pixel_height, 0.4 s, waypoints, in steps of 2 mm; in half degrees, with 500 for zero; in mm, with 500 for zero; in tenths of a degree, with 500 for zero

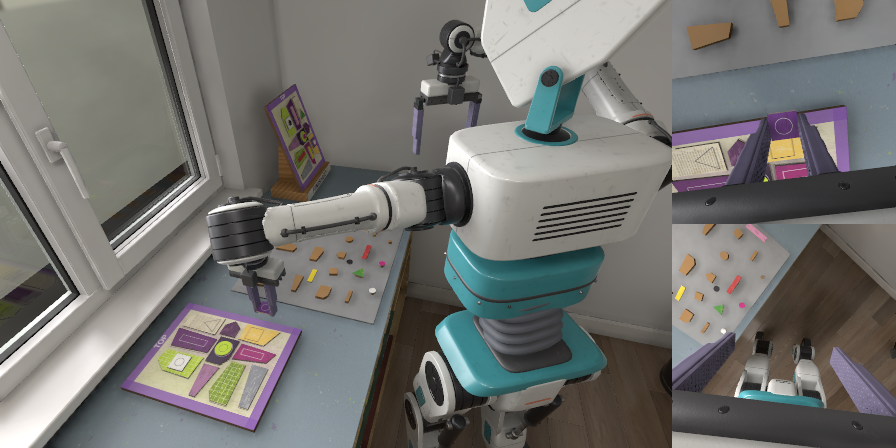R 259 439 935, 0 100 0, 98 0 20, 128. L -213 766 689, 1 100 0, 95 0 -32, 35. Base. Camera 1590, -2 59 81, 100 4 0

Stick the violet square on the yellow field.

R441145575 L251325405500500500495 B500500500
